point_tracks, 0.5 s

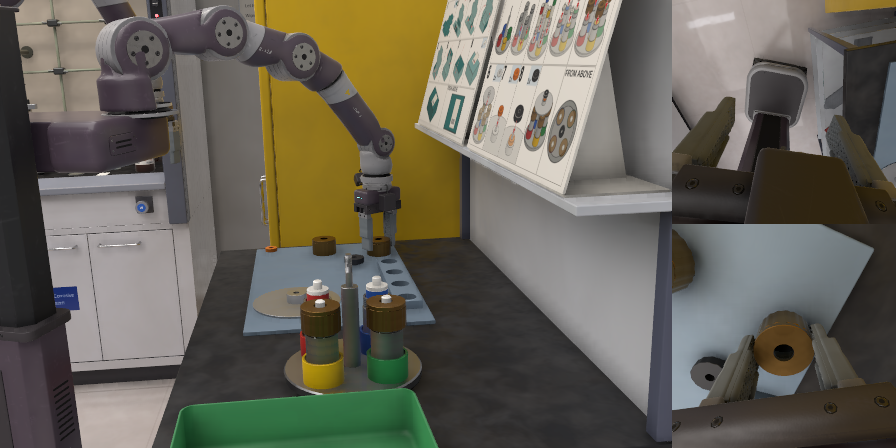R 95 41 1579, 4 97 22, 83 -16 54, 52. L -419 -153 1638, 4 97 23, 96 3 -29, 94. Base. Camera 442, -4 -97 -23
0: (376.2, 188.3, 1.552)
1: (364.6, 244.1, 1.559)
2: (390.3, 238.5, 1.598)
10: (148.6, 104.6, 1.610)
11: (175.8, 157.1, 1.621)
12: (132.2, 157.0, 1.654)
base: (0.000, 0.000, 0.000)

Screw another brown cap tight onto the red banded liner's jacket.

0: (372.4, 171.8, 1.502)
1: (364.8, 229.7, 1.507)
2: (383.1, 224.0, 1.551)
10: (148.6, 104.6, 1.610)
11: (175.8, 157.1, 1.621)
12: (132.3, 157.0, 1.654)
